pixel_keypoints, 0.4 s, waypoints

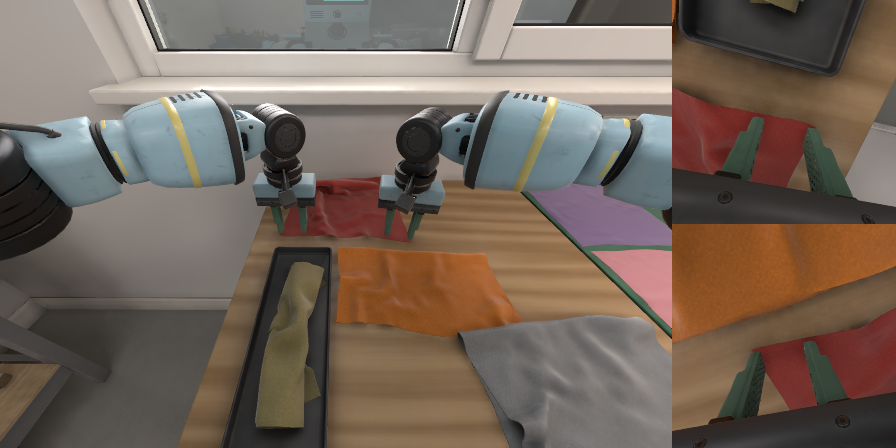R 137 15 502, -1 74 67, -98 -13 12, 39. L -97 5 512, -1 74 67, -100 0 -2, 39. Base. Head 0 42. Camera 1149, 0 -74 -67

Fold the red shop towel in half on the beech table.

R573444513574516511547510511 L449438514 B500500500
